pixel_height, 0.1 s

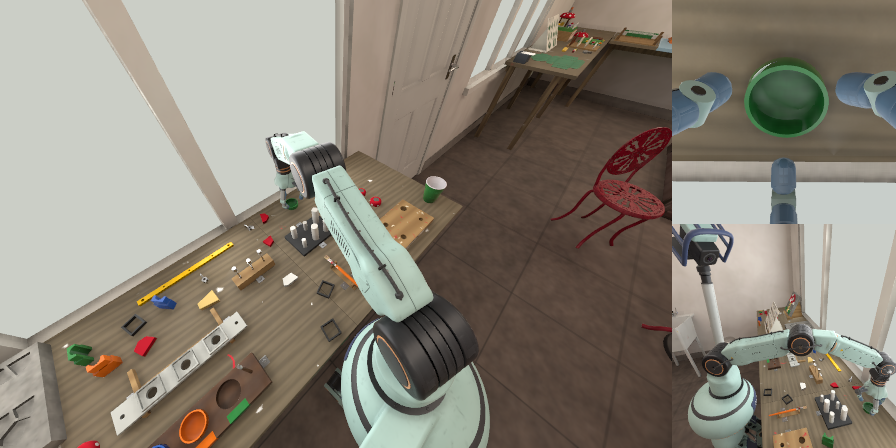R -194 675 690, 0 100 0, -96 0 -26, 70, tips 0 -43 147, 37 22 147, -37 21 147. Base. Camera 725, 0 78 63, 100 0 0

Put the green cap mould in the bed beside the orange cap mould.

R290200035500500500501t500500500i500500500m500500500
